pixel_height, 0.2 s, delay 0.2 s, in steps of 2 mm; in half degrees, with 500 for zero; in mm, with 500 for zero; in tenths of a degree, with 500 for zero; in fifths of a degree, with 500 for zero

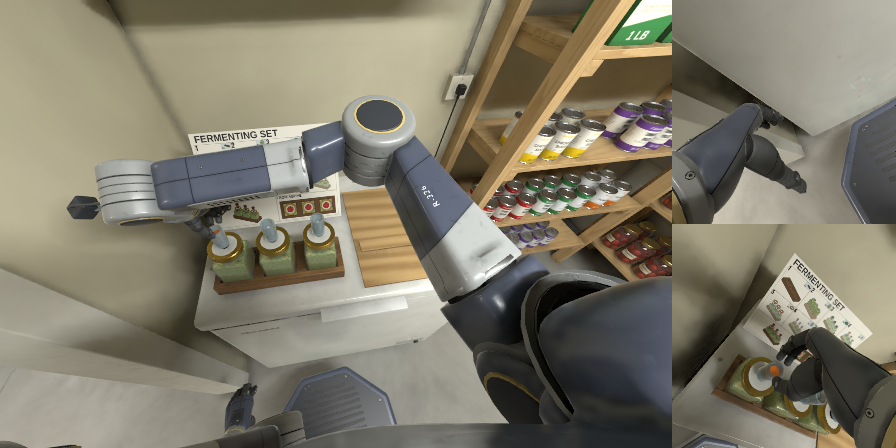R -268 404 312, 0 100 0, -15 0 99, 25, tips 15 27 124, 24 68 125, 6 67 125, -10 41 57, -22 41 52. L -263 962 0, 0 100 0, 24 0 -97, 96, tips 15 12 123, 21 -106 124, 4 -106 125, -13 -107 122, -28 -104 102. Base. Head -14 52. Camera 1482, 0 79 62, 100 0 0

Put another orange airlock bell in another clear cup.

R212224541500500500507t500495500i500503500m500504500r500500507l501498506 L253409260 B500500500 E500500
